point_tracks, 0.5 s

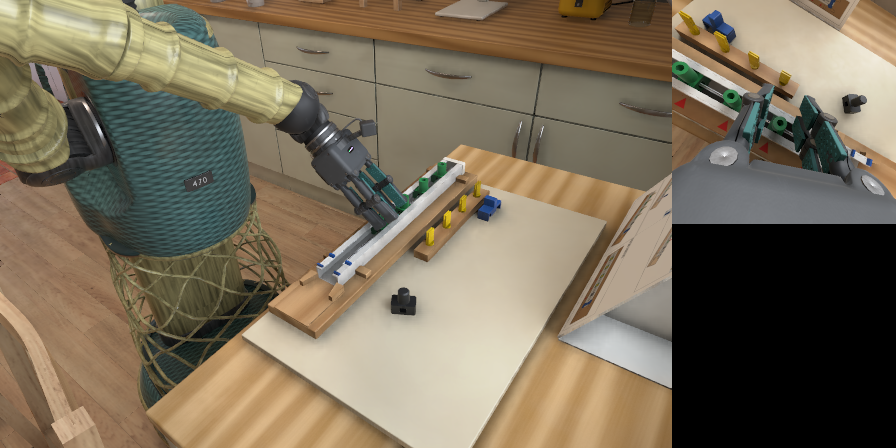R 86 -27 862, 68 71 18, -41 57 -71, 37. Base. Camera 587, -8 -80 -59
0: (338.1, 155.9, 0.840)
1: (390.3, 198.4, 0.882)
2: (379.3, 216.3, 0.841)
base: (0.000, 0.000, 0.000)

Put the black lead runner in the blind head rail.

0: (337.8, 151.0, 0.812)
1: (391.6, 194.2, 0.857)
2: (381.3, 212.6, 0.816)
